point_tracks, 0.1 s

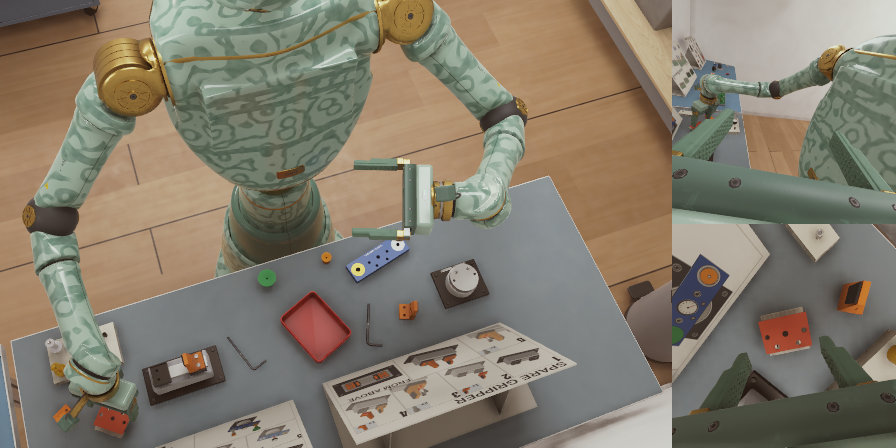R -441 363 1287, -12 57 82, -95 -29 6, 79. L 40 -43 1099, -100 -3 3, 3 -95 31, 110. Base. Camera 2288, 5 -39 -92
0: (100.8, 384.6, 1.189)
1: (134.9, 414.5, 1.284)
2: (88.1, 399.0, 1.291)
10: (430.4, 199.0, 1.095)
11: (359.7, 161.8, 1.119)
12: (358.0, 234.1, 1.078)
base: (0.000, 0.000, 0.000)

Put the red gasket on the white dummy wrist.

0: (100.9, 384.8, 1.192)
1: (134.9, 414.6, 1.287)
2: (88.2, 399.1, 1.294)
10: (430.3, 199.0, 1.095)
11: (359.7, 161.7, 1.119)
12: (358.0, 234.0, 1.078)
